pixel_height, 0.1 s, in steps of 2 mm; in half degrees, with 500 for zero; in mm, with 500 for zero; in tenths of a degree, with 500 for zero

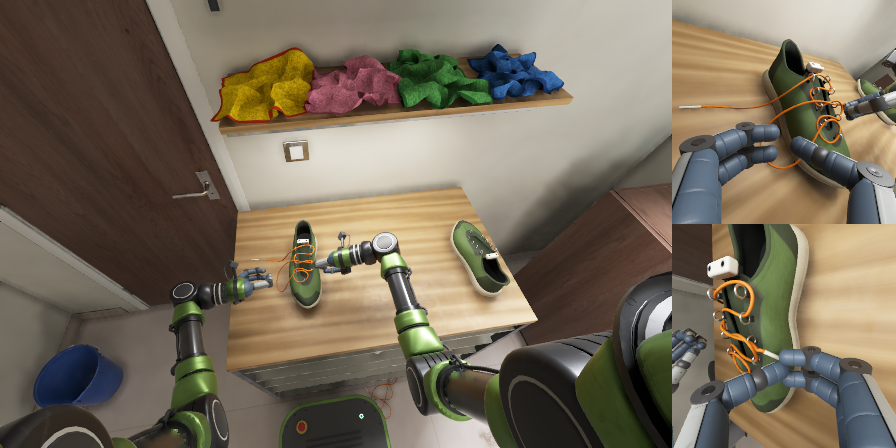R -40 823 433, -56 82 15, 82 52 25, 0, tips 0 -4 129, 12 4 131, -12 3 131. L -215 814 407, 58 50 65, 81 -42 -41, 10, tips 0 14 130, 12 -13 130, -12 -13 131. Base. Camera 1787, 0 80 60, 100 0 0

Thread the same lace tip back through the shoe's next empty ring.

R325268482501500497500t500503498i500495497m500496498 L267273487500500500501t500500500i500500500m500500500 B500500500
